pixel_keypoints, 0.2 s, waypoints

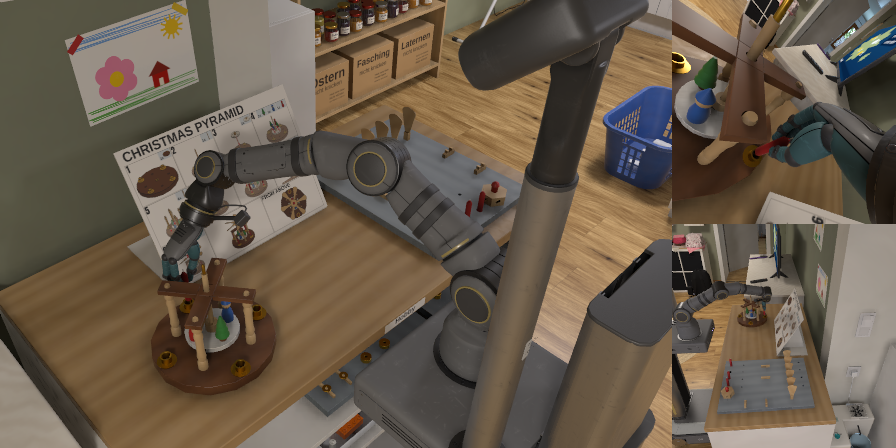R -283 103 1253, -3 80 61, -68 43 -60, 5, tips 13 30 104, 20 49 105, 6 46 105. Base. Camera 971, 1 -78 -63

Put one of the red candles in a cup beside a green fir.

R340507499353578499344585502t500509497i499495498m500497499 B500500500
